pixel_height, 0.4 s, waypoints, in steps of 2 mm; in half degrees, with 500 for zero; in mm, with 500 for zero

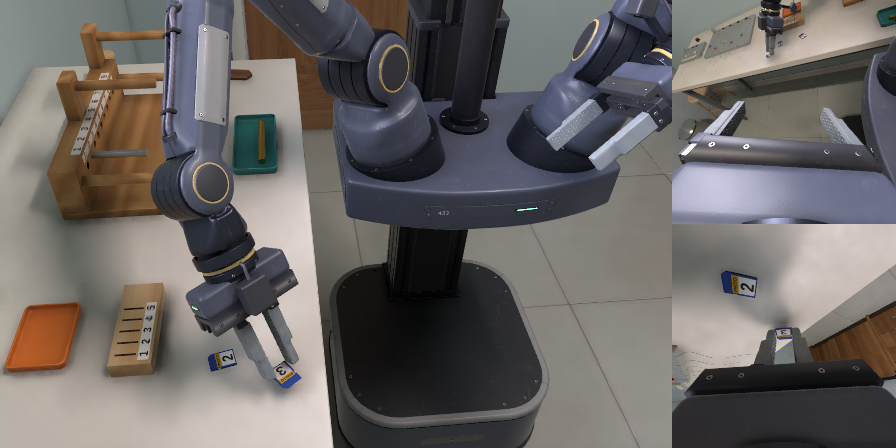R -63 604 446, 38 84 -38, 75 -4 66, 23. L 293 429 628, -74 59 -33, -8 41 91, 110. Camera 1437, 1 66 75, 100 -1 0

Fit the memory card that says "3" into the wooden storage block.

R265346426513543474490 L578146504
